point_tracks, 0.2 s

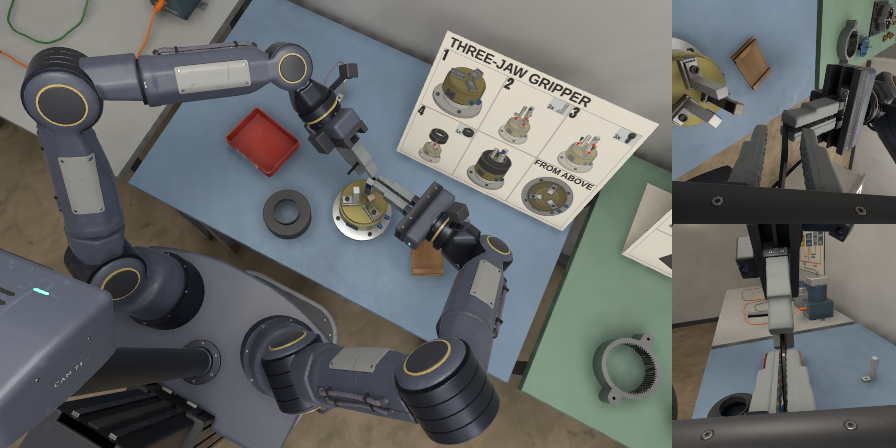R 82 -71 845, -76 -60 25, 64 -74 20, 4. L 53 -100 835, 58 64 50, 50 20 -84, 28. Base. Camera 1915, 0 -26 -96
0: (434.5, 223.3, 0.815)
1: (376.1, 188.4, 0.843)
2: (384.5, 178.7, 0.848)
10: (325.0, 115.7, 0.775)
11: (372.2, 168.3, 0.815)
12: (357.2, 165.5, 0.855)
base: (0.000, 0.000, 0.000)

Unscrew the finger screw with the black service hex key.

0: (434.5, 223.3, 0.815)
1: (376.7, 187.6, 0.843)
2: (383.8, 179.5, 0.847)
10: (325.1, 115.4, 0.775)
11: (367.9, 167.1, 0.826)
12: (361.6, 165.9, 0.843)
